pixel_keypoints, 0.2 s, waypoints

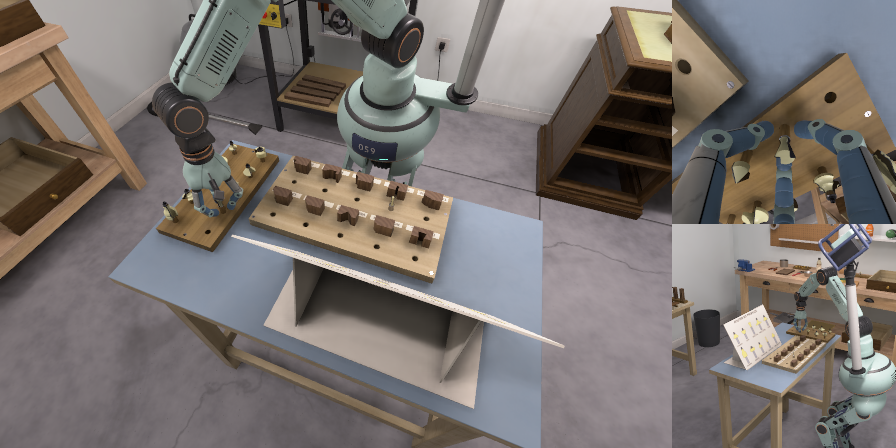R -271 -46 776, 0 61 79, -100 1 0, 26, tips 0 -21 147, 18 11 147, -18 11 147. Base. Camera 612, -1 -61 -79

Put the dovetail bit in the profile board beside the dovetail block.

R370415504393470503377471503t500504500i496497500m504497500 B500500500
